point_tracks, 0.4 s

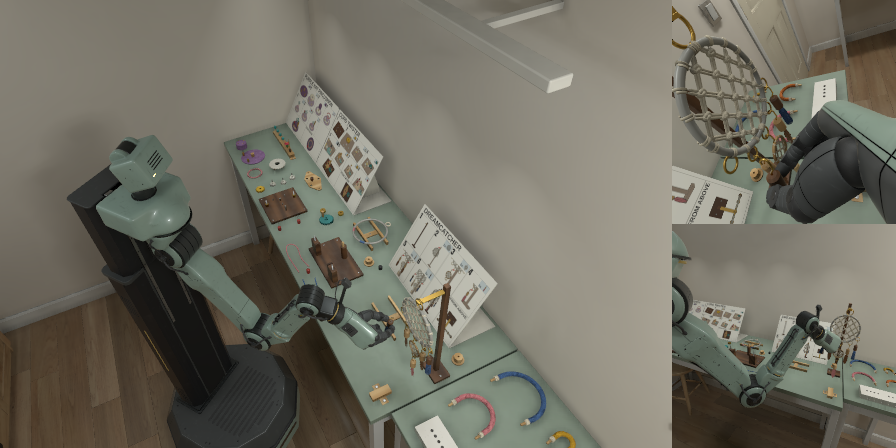R 153 299 1488, 70 1 71, 42 80 -43, 4, tips 19 38 149, 21 71 151, 8 53 80, -14 50 71. Base. Camera 1519, -7 -71 -70
0: (359.5, 329.3, 1.403)
1: (384.7, 319.9, 1.493)
2: (388.5, 327.1, 1.483)
3: (0.019, 0.038, 0.149)
4: (0.021, 0.071, 0.151)
5: (0.008, 0.053, 0.080)
6: (-0.014, 0.050, 0.071)
base: (0.000, 0.000, 0.000)

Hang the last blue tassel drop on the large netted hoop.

0: (360.1, 328.4, 1.404)
1: (385.8, 320.0, 1.493)
2: (388.9, 325.9, 1.484)
3: (0.020, 0.042, 0.148)
4: (0.022, 0.067, 0.149)
5: (0.008, 0.052, 0.081)
6: (-0.014, 0.050, 0.072)
